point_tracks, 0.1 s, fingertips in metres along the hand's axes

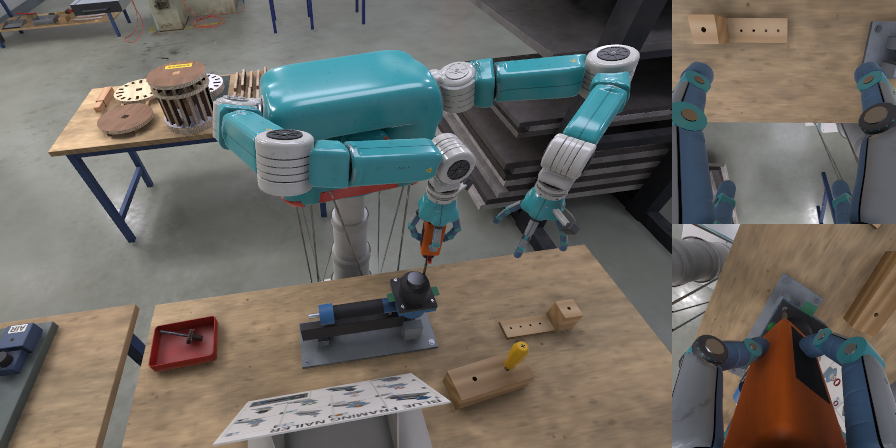R 212 29 801, 5 68 73, -11 73 -68, 35, tips 0 -24 122, 24 0 122, 0 25 122, -24 0 122. L 442 20 828, 5 68 73, -60 61 -52, 126, tips 0 73 123, 73 0 123, 0 -73 123, -73 0 123. Base. Camera 962, -5 -68 -73
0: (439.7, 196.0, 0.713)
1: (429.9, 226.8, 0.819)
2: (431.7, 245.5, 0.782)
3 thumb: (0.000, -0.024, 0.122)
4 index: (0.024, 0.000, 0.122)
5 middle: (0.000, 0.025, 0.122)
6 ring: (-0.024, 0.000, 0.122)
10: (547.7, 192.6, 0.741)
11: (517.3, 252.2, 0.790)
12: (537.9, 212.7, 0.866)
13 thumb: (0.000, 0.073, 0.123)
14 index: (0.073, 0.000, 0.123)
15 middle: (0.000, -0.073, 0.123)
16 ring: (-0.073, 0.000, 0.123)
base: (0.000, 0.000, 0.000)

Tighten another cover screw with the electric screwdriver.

0: (443.0, 193.0, 0.701)
1: (432.3, 227.1, 0.803)
2: (434.9, 240.8, 0.776)
3 thumb: (0.000, 0.007, 0.101)
4 index: (-0.019, -0.004, 0.087)
5 middle: (0.001, -0.016, 0.091)
6 ring: (0.017, -0.004, 0.090)
10: (548.0, 192.8, 0.741)
11: (517.5, 252.5, 0.790)
12: (538.1, 212.9, 0.866)
